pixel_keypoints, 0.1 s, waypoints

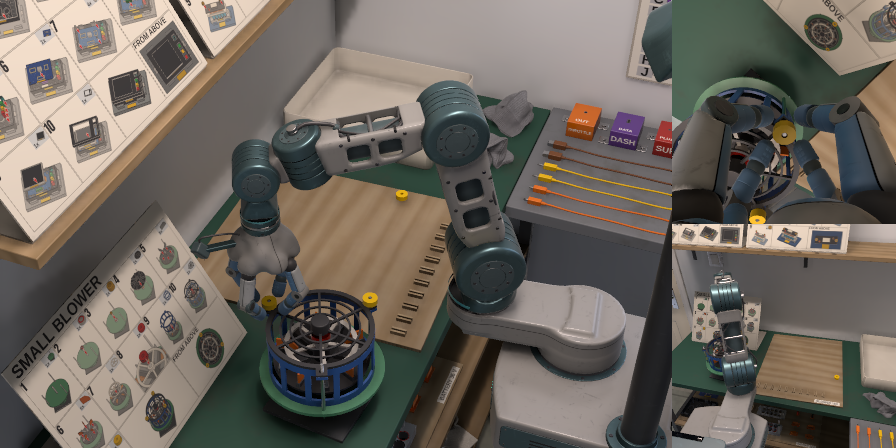R -108 121 1693, 3 76 65, 47 -58 66, 36, tips 0 -27 157, 28 0 158, 0 28 158, -28 0 158. Base. Camera 2218, -2 -77 -64

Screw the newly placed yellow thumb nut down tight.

R428527501431631497434591503t500500500i500500500m500500499r499500500 B500500500
